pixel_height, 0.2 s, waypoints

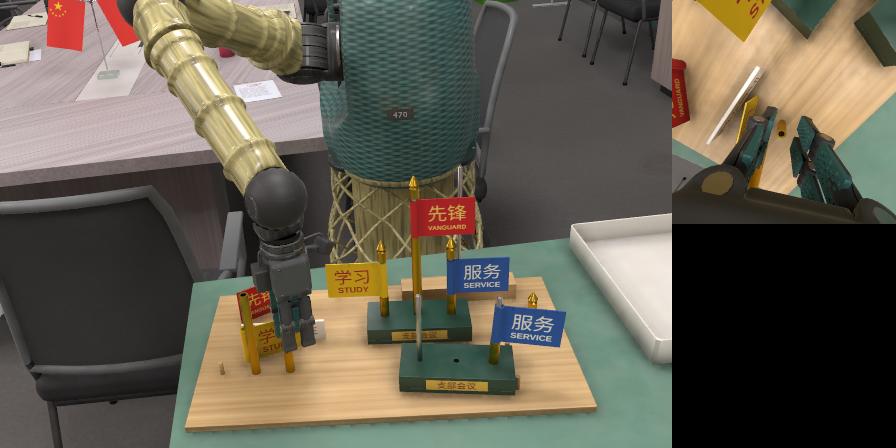R -121 680 903, 0 100 0, 35 0 -94, 30. Base. Camera 765, -4 48 88, 100 8 0

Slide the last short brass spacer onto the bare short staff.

R293331084500501500500 B500500500
